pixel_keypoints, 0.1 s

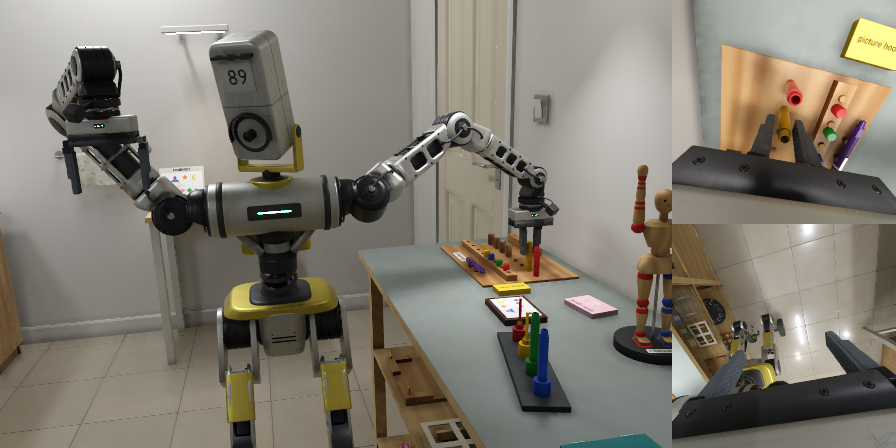R -405 -71 1023, 5 97 24, -99 8 -11, 110. L 546 73 1598, 5 97 24, -99 8 -11, 26. Base. Camera 559, -5 -97 -24

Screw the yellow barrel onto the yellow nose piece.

L692475500686538501696536500 B500500500
